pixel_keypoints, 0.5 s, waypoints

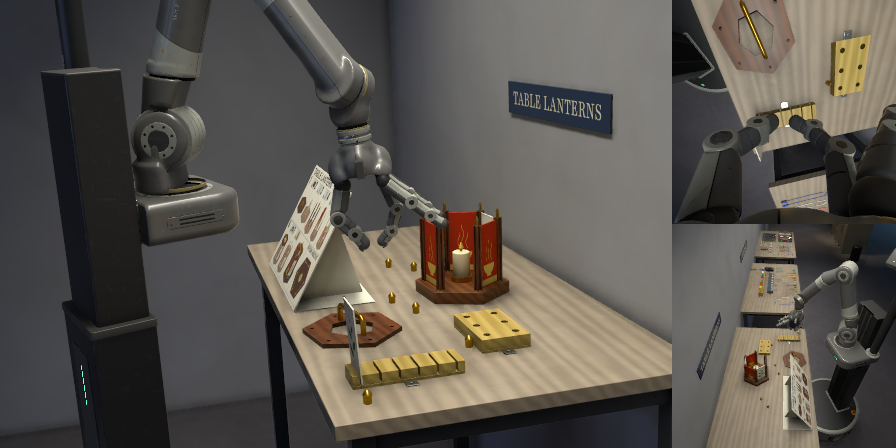R 67 23 1557, 18 96 23, 98 -18 -5, 13, tips 0 -19 176, 30 125 157, 0 17 178, -30 125 157. Base. Camera 614, -6 -97 -23

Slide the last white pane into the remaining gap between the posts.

R500474427504578427521571432t500500500i500500500m500500500r500499500 B500500500
